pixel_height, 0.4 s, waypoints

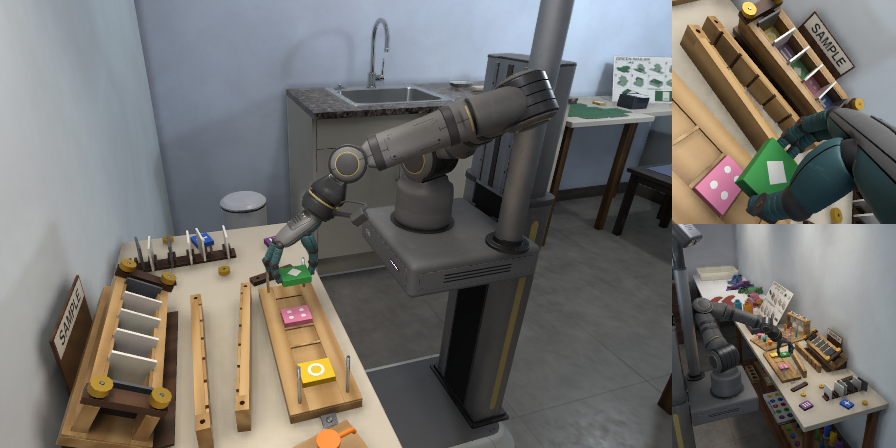R -72 427 666, 0 100 2, -93 0 -36, 47, tips 14 8 105, 20 68 105, 5 68 105. Base. Camera 540, 0 44 90, 100 -1 0

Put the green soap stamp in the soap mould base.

R300319051500502500485t500517498i499492499m500491498 B500500500
